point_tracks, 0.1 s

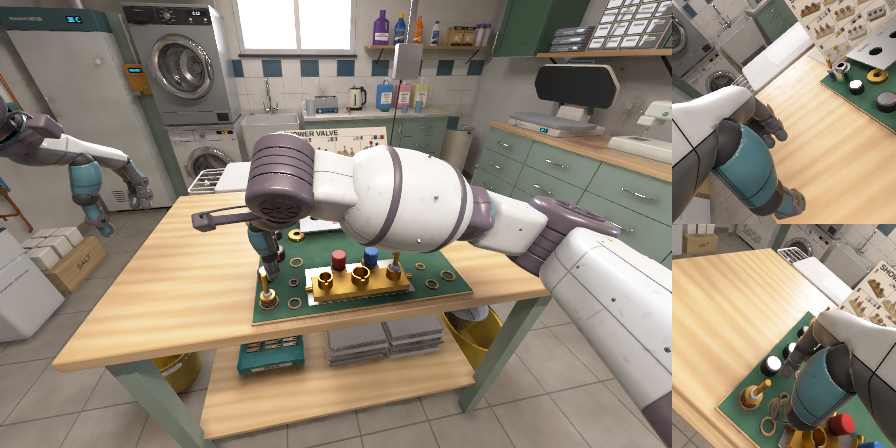R -136 79 506, -1 84 54, -42 -49 76, 17, tips 22 32 153, 23 84 155, 9 54 92. L -411 -22 485, 0 84 55, 0 55 -84, 75, tips 21 -11 154, 30 -105 155, 6 -106 154. Base. Head -10 33. Camera 482, 0 -84 -55
0: (259.1, 210.8, 0.441)
1: (270.0, 268.0, 0.492)
2: (266.1, 256.8, 0.520)
3: (0.022, 0.032, 0.153)
4: (0.023, 0.084, 0.155)
5: (0.009, 0.054, 0.092)
10: (89.8, 150.1, 0.419)
11: (104.4, 225.1, 0.446)
12: (139.3, 200.0, 0.525)
13: (0.021, -0.011, 0.154)
14: (0.030, -0.105, 0.155)
15: (0.006, -0.106, 0.154)
base: (0.000, 0.000, 0.000)
head: (-0.173, 0.576)

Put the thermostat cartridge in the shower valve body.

0: (251.0, 213.5, 0.439)
1: (262.6, 270.5, 0.490)
2: (259.1, 259.1, 0.518)
4: (0.023, 0.085, 0.154)
10: (89.6, 150.2, 0.419)
11: (104.3, 225.3, 0.445)
12: (139.4, 200.1, 0.525)
13: (0.022, -0.010, 0.154)
14: (0.030, -0.106, 0.155)
head: (-0.173, 0.579)
